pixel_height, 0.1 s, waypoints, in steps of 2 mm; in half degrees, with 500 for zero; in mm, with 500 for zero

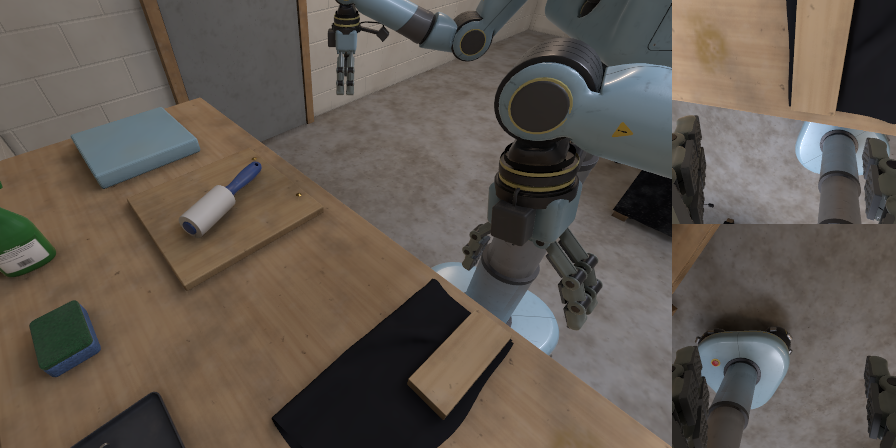R 23 398 955, 0 100 0, 8 0 100, 104. L 212 345 240, 18 97 -16, -64 24 73, 104. Camera 1388, -1 70 71, 100 2 0

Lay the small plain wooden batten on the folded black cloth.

done
